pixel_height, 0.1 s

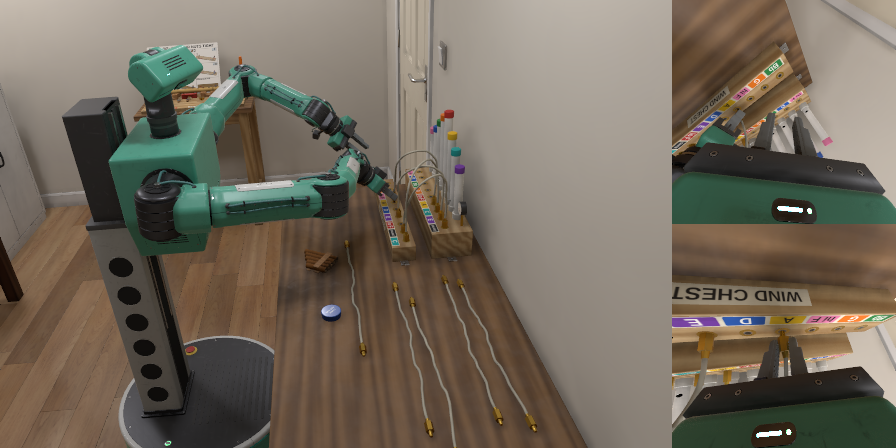R 134 842 1680, 65 71 29, -39 -2 92, 15. L 47 726 1801, 70 70 10, 45 -54 71, 26. Base. Camera 921, -3 49 87, 100 6 0

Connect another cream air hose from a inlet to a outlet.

R391196073499500501485 L362149195 B500500500
